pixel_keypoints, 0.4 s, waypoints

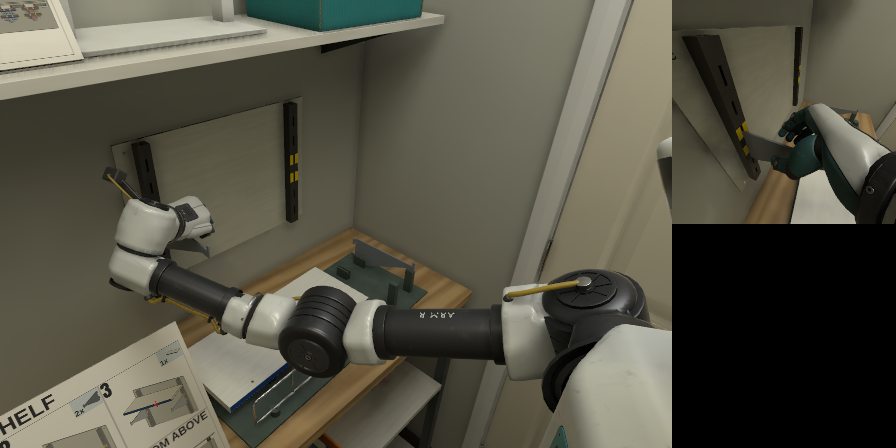R -313 7 921, -44 37 82, 63 -52 57, 32, tips 15 23 124, 21 70 125, 4 70 125, -13 71 122, -28 73 109. Base. Camera 830, 4 -85 -53

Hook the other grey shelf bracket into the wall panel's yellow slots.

R369436469343489470368466475t500499500i500501500m500501500r500501500l500501500
